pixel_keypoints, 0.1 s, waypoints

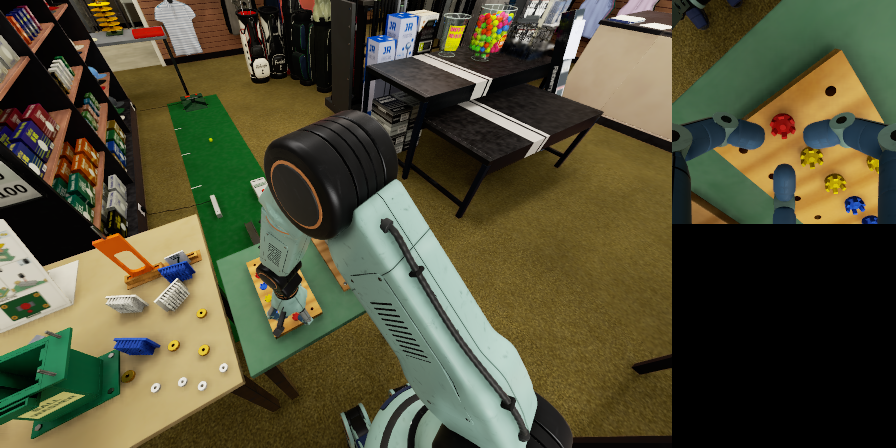R -121 260 734, 1 66 75, -78 -46 41, 34, tips 0 -25 132, 22 12 133, -22 13 133. Base. Camera 773, 0 -66 -76

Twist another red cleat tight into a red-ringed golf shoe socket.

R454611536466644532453629531t500501500i500500500m500501500 B500500500
